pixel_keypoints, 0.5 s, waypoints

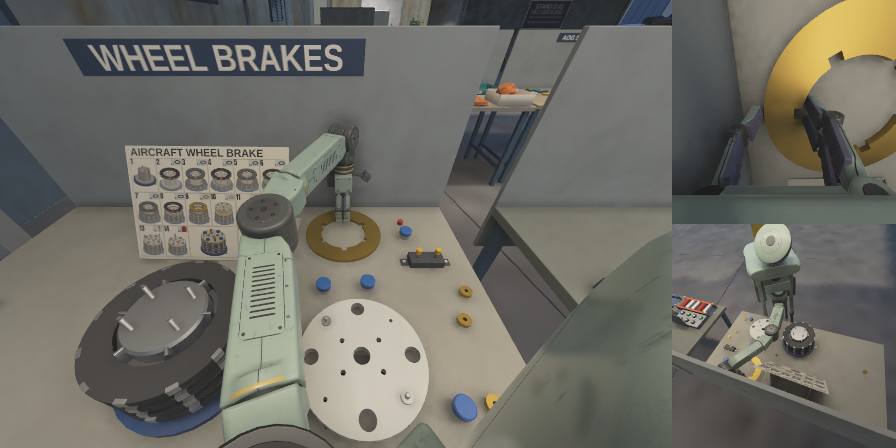R 21 -42 805, 0 80 60, 3 60 -80, 55. Base. Head -34 40. Camera 506, 0 -77 -64

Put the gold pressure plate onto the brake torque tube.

R506431500505473491506486510 B500500500 E500500
